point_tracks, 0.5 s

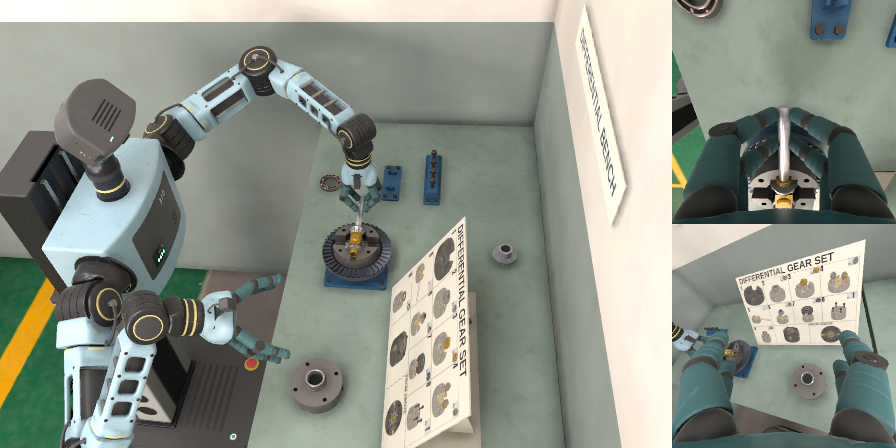R -105 163 1086, 88 8 47, 12 92 -38, 112, tips 19 -66 131, 19 66 131, -19 66 131, -19 -66 131. L 63 -54 1549, 8 67 73, 99 5 -16, 8, tips 19 12 130, 19 -12 130, -19 -12 130, -19 12 130. Base. Camera 1223, -8 -66 -75
0: (206.4, 316.6, 1.029)
1: (271.1, 281.0, 1.110)
2: (277.2, 355.4, 1.061)
3: (0.019, -0.066, 0.131)
4: (0.019, 0.066, 0.131)
5: (-0.019, 0.066, 0.131)
6: (-0.019, -0.066, 0.131)
10: (357.9, 164.9, 1.461)
11: (366.1, 201.3, 1.546)
12: (354.9, 200.8, 1.551)
13: (0.019, 0.012, 0.130)
14: (0.019, -0.012, 0.130)
15: (-0.019, -0.012, 0.130)
16: (-0.019, 0.012, 0.130)
base: (0.000, 0.000, 0.000)

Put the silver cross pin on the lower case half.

0: (206.3, 316.6, 1.029)
1: (271.0, 280.9, 1.110)
2: (277.2, 355.3, 1.061)
10: (357.2, 168.6, 1.452)
11: (364.0, 205.0, 1.538)
12: (355.9, 204.6, 1.541)
13: (0.019, 0.001, 0.126)
14: (0.019, 0.004, 0.123)
15: (-0.019, 0.003, 0.123)
16: (-0.019, -0.003, 0.123)
